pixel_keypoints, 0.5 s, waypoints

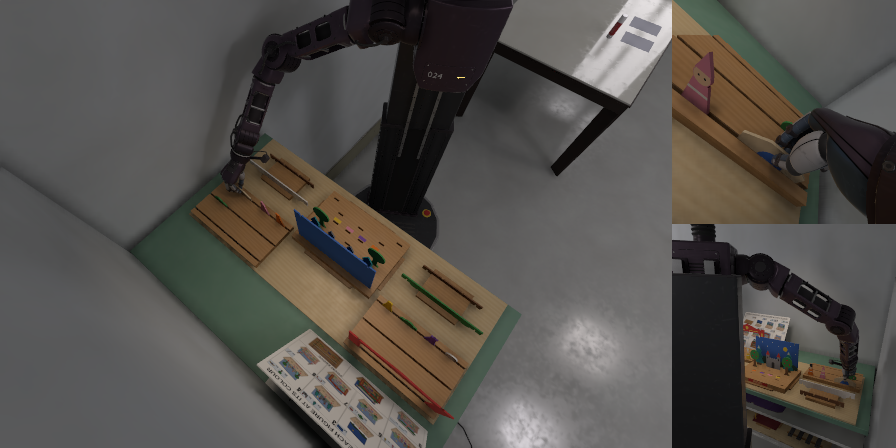R -333 -121 1214, -3 46 89, -64 67 -38, 0, tips 12 33 104, 21 45 106, 4 45 105, -9 34 51, -18 33 46. Base. Camera 1953, 0 -43 -90

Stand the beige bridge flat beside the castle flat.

R409407464418438467413443467t502513495i498493497m500495497r500501497l500501498 B500500500
